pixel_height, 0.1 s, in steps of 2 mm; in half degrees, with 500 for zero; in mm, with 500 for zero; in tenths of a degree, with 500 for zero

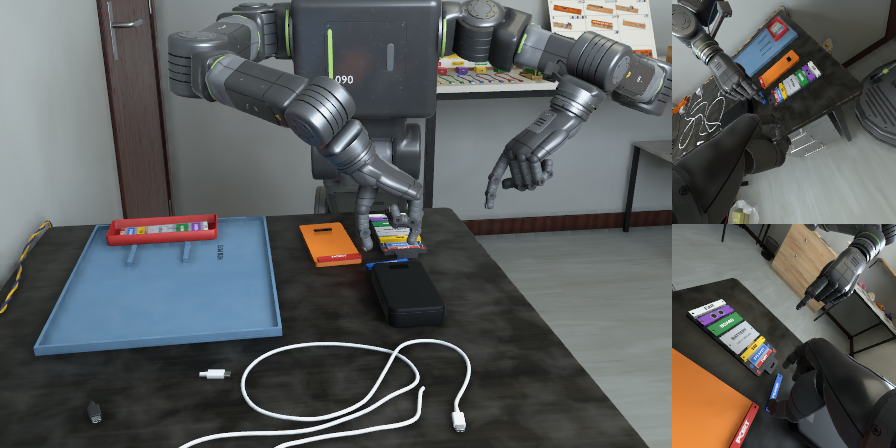R 74 373 942, 0 100 0, 96 0 27, 34, tips 15 13 124, 15 80 125, 6 43 74, -10 40 66, -21 39 60. L 296 340 1021, 11 99 2, 97 -11 23, 0, tips 33 -77 94, 28 -109 121, 6 -41 64, -10 -37 59, -22 -37 55. Base. Camera 1161, 0 35 94, 100 1 0

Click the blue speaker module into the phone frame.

R387245391500497500499t500500500i500501500m500500499r500500500l500500500 L530197411t500500500i500500500m500500500r500500501l500500500 B500500500
